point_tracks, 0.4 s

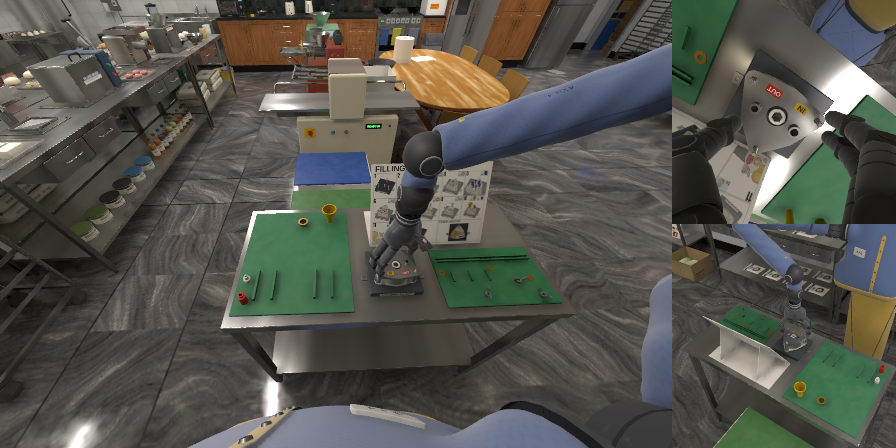R 181 109 736, 0 68 73, -85 39 -36, 109, tips 0 -68 176, 15 64 178, -15 64 178. Base. Camera 722, 0 -68 -73
0: (401.5, 233.1, 0.648)
1: (409.2, 249.5, 0.759)
2: (377.4, 268.1, 0.713)
3: (0.000, -0.068, 0.176)
4: (0.015, 0.064, 0.178)
5: (-0.015, 0.064, 0.178)
base: (0.000, 0.000, 0.000)

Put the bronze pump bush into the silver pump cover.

0: (402.4, 229.1, 0.637)
1: (409.8, 246.5, 0.747)
2: (378.0, 264.9, 0.702)
3: (0.000, -0.065, 0.176)
